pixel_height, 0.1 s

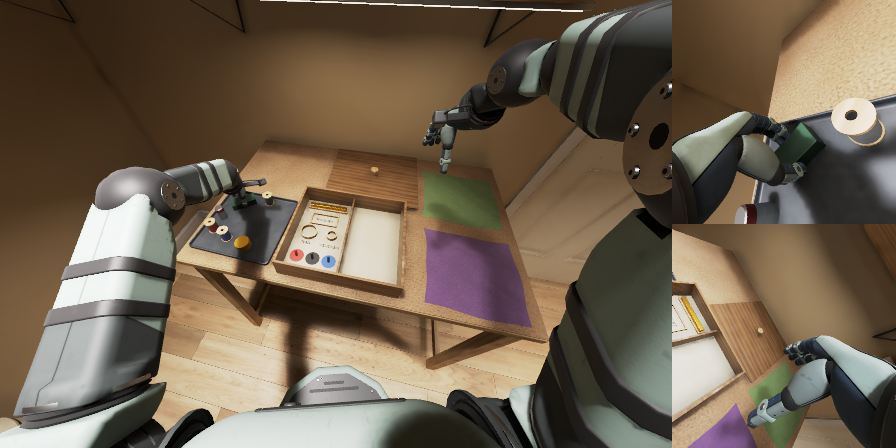R 210 276 412, 0 100 0, -6 0 100, 81, tips 13 -10 103, 18 89 104, 3 90 105, -11 90 102. L -318 549 549, -1 100 -1, 45 0 -89, 35, tips 13 -17 105, 20 -64 105, 6 -65 105, -8 -34 55. Base. Head -3 51. Camera 576, 0 78 63, 100 0 0

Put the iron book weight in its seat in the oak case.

R435153299 L242198028500500500481t503470490i498518496m499518494r500500498 B500500500
